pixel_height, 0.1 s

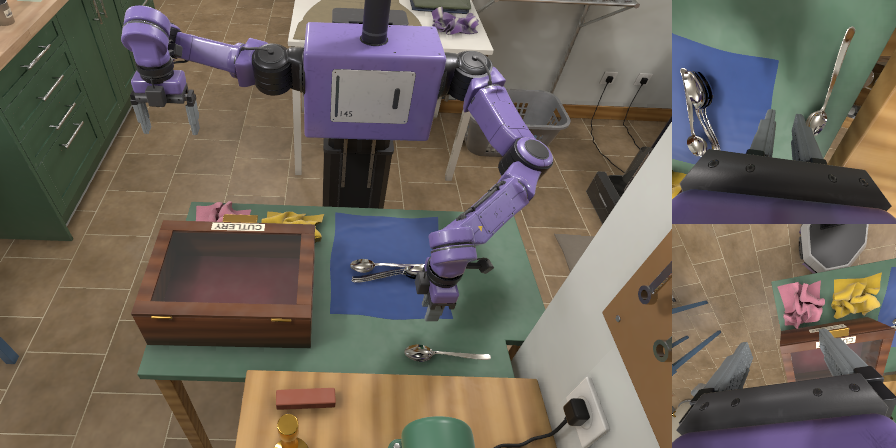R -334 620 849, 0 100 0, 100 0 1, 94. L 236 853 548, 0 100 1, 4 1 -100, 26. Base. Camera 931, 3 73 68, 100 -4 0

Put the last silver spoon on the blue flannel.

R170125310 L441328069499502501500 B500500500
